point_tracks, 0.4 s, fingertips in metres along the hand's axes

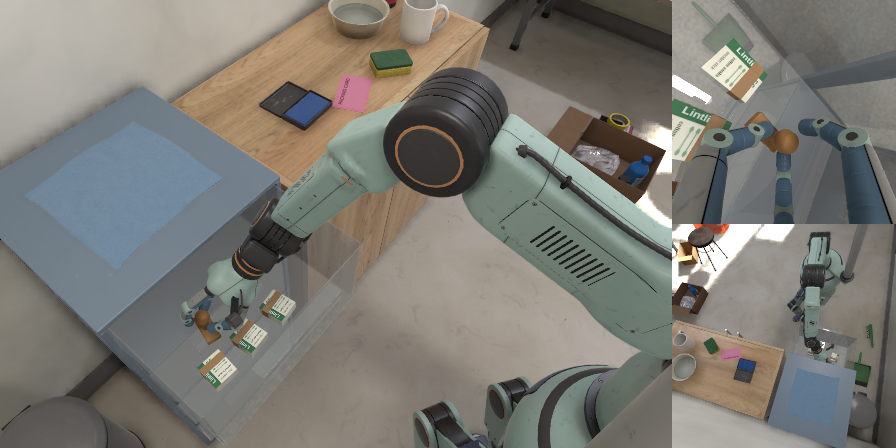R -242 171 844, -61 66 44, -75 -67 -3, 34, tips 0 -22 146, 24 13 146, -22 12 146. Camera 1524, 4 -58 -82
0: (236.3, 276.7, 0.792)
1: (213.7, 326.7, 0.845)
2: (191.5, 307.2, 0.844)
3 thumb: (0.000, -0.022, 0.146)
4 index: (0.024, 0.013, 0.146)
5 middle: (-0.022, 0.012, 0.146)

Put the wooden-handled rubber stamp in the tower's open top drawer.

0: (244.8, 265.2, 0.778)
1: (224.4, 319.5, 0.831)
2: (195.5, 294.2, 0.829)
3 thumb: (0.000, -0.032, 0.146)
4 index: (0.028, 0.016, 0.147)
5 middle: (-0.028, 0.016, 0.146)
